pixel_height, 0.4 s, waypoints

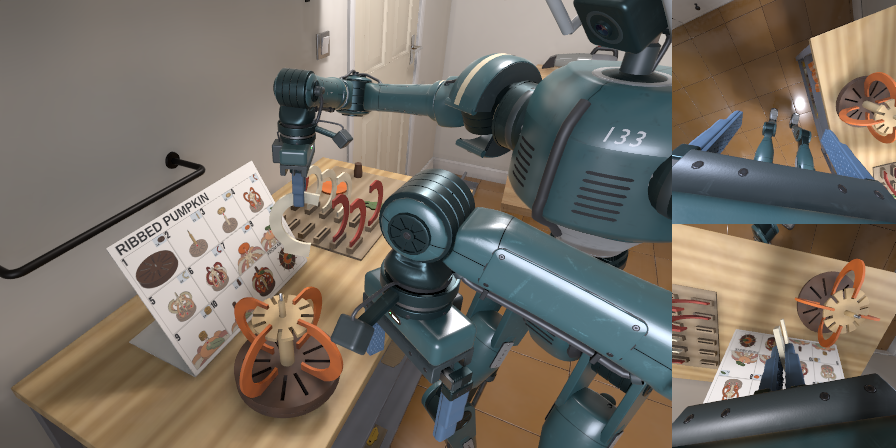R -74 411 728, -3 100 -1, -9 -1 -100, 6. L 72 393 298, 0 100 0, -49 0 87, 110. Base. Camera 719, 0 54 84, 100 1 0

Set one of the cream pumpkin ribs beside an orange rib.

R286208350507421497494 L406380327500500500500 B500500500
